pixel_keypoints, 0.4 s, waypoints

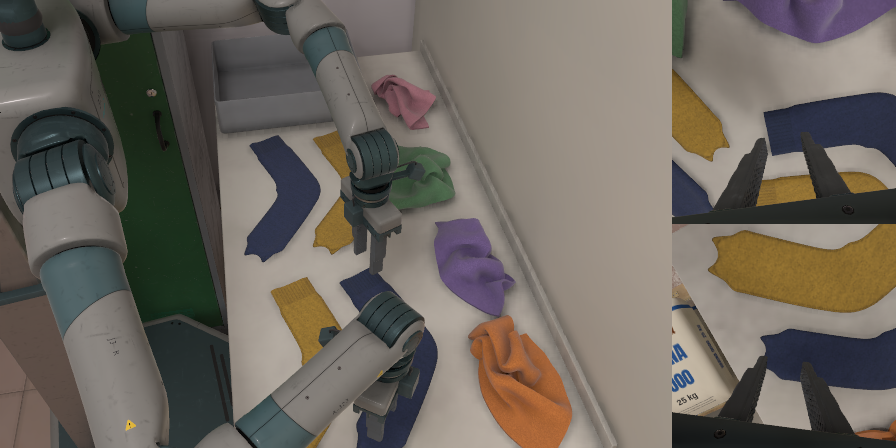R 73 307 1023, 1 68 73, 43 -67 61, 45. L 61 63 1228, 1 68 74, 51 63 -59, 45. Base. Camera 1029, -1 -68 -73

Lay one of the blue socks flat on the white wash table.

R547733506537816506551765505 L532503510540582509521549509
